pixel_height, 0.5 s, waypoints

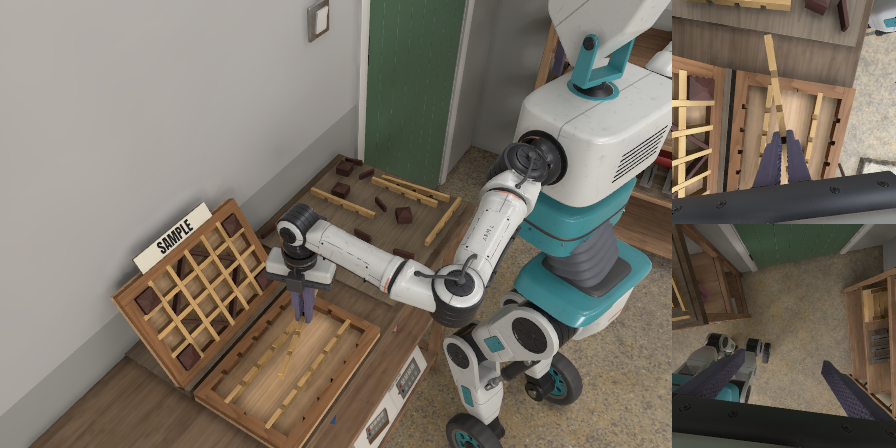R 632 753 1442, 0 100 0, 78 0 63, 128. L -68 975 768, 0 100 0, 97 0 -26, 9. Base. Camera 1070, 0 68 73, 100 0 0

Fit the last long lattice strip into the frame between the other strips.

R572061317 L289347066500533500491 B500500500
